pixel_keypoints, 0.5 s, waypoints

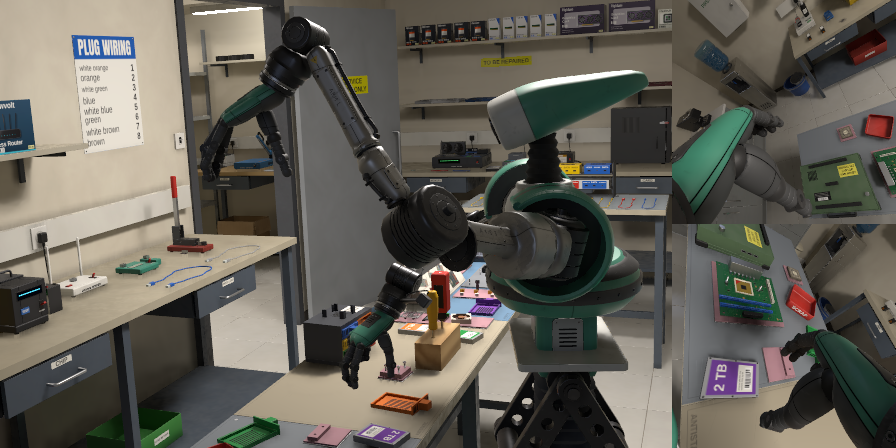R 77 326 1770, 7 98 16, -87 14 -47, 79, tips 15 0 125, 23 94 125, 6 94 125, -10 40 66, -21 39 60. L -134 -82 1285, 6 98 18, 99 -3 -15, 96, tips 15 12 123, 21 -106 124, 4 -106 125, -13 -107 122, -28 -104 102. Base. Camera 763, -6 -98 -18

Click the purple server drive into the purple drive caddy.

R535681481550751490525774475t500499500i500500500m500500500l500500500 L407303500 B500500500
